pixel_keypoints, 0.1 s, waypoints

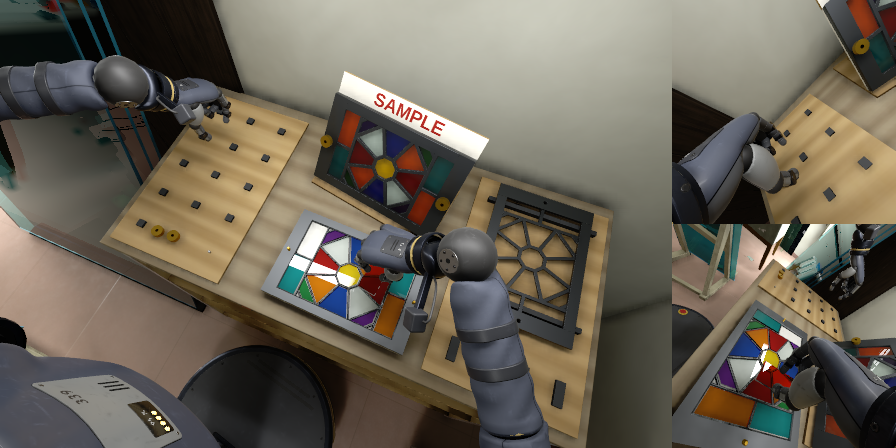R 74 89 657, 2 43 90, -85 -46 24, 8, tips 16 32 124, 16 65 125, 7 45 63, -10 42 56, -22 42 51. L -252 -205 758, 2 42 91, -57 75 -34, 25, tips 15 -19 124, 15 -75 126, 6 -43 74, -10 -40 66, -21 -39 59. Base. Camera 708, -3 -42 -91

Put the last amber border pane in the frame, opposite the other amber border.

R496488548502534542493527538t501508498i501493498m500500500r500499501l501499501 L359287499374362501387344498t500500500i500500500m500500500r500499500l500499500 B500500501
